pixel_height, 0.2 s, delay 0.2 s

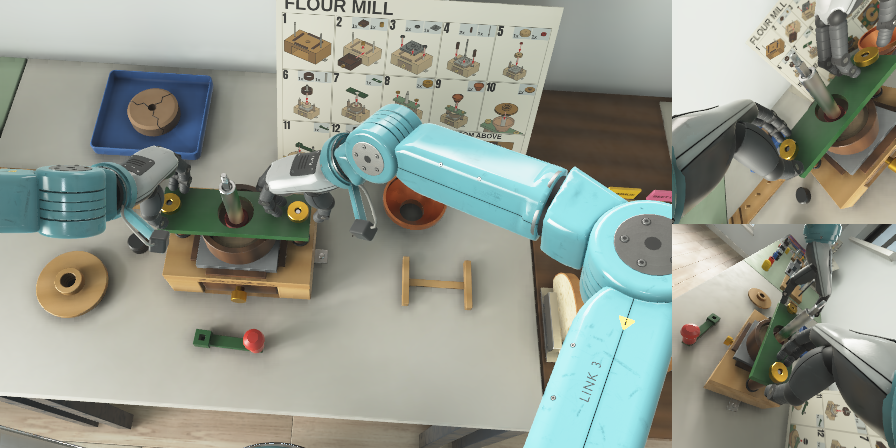R -41 748 364, 1 100 0, -96 1 28, 42, tips 15 18 124, 24 75 125, 6 75 125. L -220 747 374, 0 100 0, -28 0 -96, 42, tips 15 -18 125, 24 -75 126, 7 -75 125. Base. Camera 918, 1 91 42, 100 -2 0

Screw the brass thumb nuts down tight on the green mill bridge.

R298210169500409501500t500499500i500499500m500500500 L169202170500409500500t500500500i500500500m500500500 B500500500
